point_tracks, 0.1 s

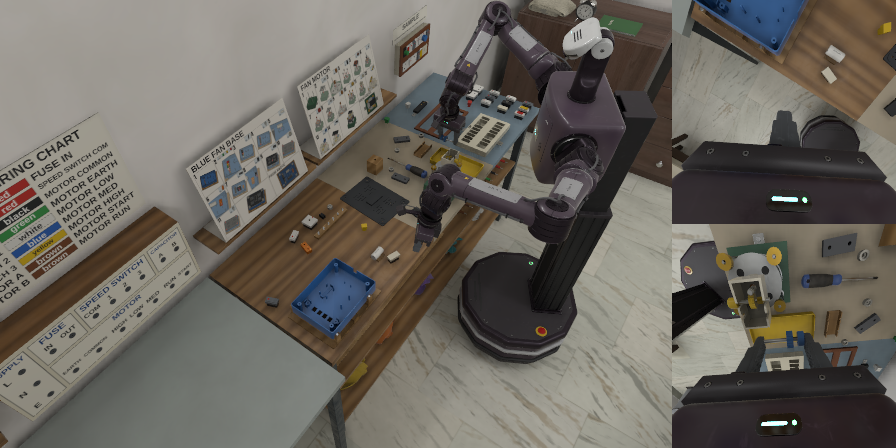R 437 -334 1879, 15 54 83, -78 -44 44, 55. L 253 73 1509, -14 67 72, 21 -69 69, 0. Base. Camera 1440, -6 -65 -76
0: (448.6, 114.6, 1.780)
1: (455.8, 140.6, 1.862)
2: (438.8, 133.6, 1.895)
10: (426.6, 220.4, 1.422)
11: (416.2, 244.1, 1.515)
12: (415.5, 248.8, 1.502)
base: (0.000, 0.000, 0.000)

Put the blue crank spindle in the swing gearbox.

0: (452.4, 116.8, 1.745)
1: (458.9, 142.5, 1.830)
2: (443.7, 136.4, 1.859)
10: (426.7, 220.7, 1.421)
11: (416.2, 244.4, 1.515)
12: (415.6, 249.1, 1.502)
